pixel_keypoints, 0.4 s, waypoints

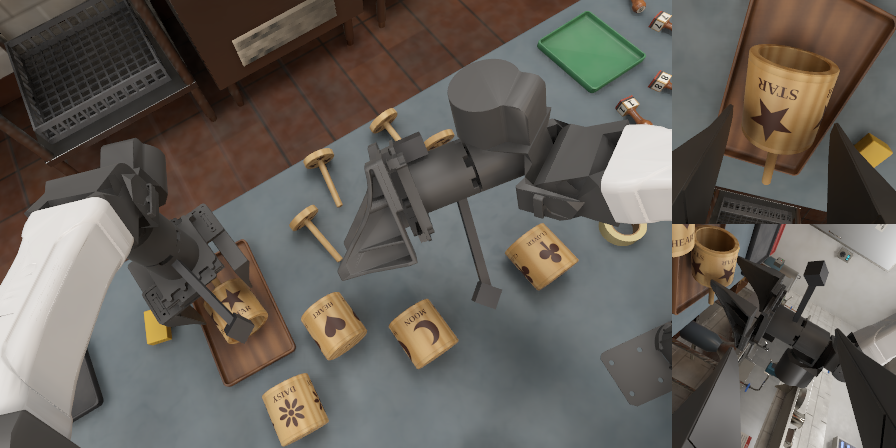R 18 34 483, -91 37 21, -9 32 -94, 75. L -151 103 608, 15 37 92, -77 62 -13, 75. Camera 643, -13 -38 -92

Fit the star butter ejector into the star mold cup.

R623484500518524496512573505 L318555372
